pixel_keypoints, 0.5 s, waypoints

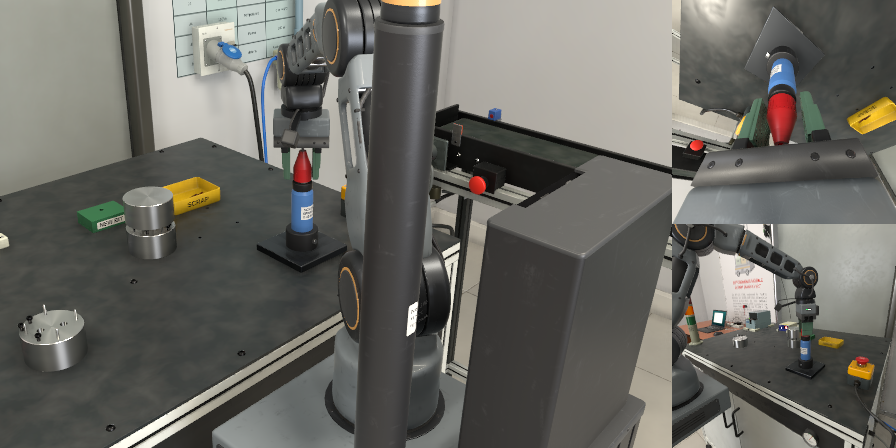R -61 -96 1304, -3 89 45, -100 0 -5, 39. Base. Camera 660, 3 -90 -44

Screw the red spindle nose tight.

R465319499470416499459416500 B500500500
